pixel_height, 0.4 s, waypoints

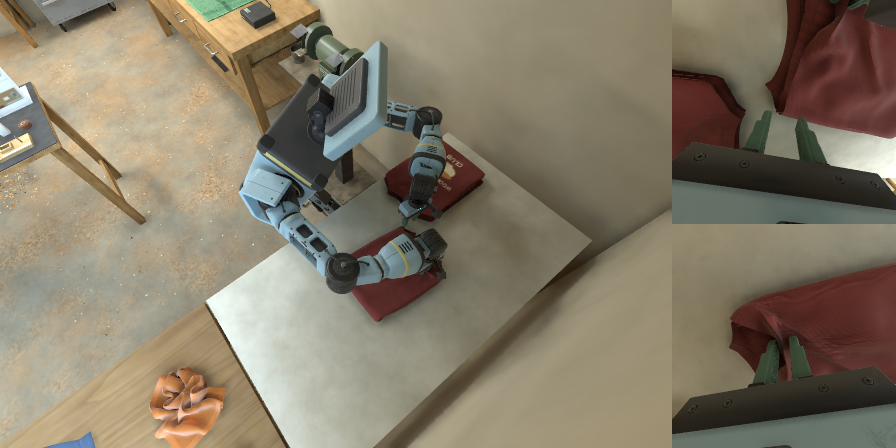R 241 1179 437, 3 100 -5, -84 0 -55, 16. L 196 1109 608, -10 99 -6, -83 -11 -54, 34. Base. Camera 1215, -6 88 48, 100 7 0

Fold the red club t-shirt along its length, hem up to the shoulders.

R423268036500500500488 B500500500
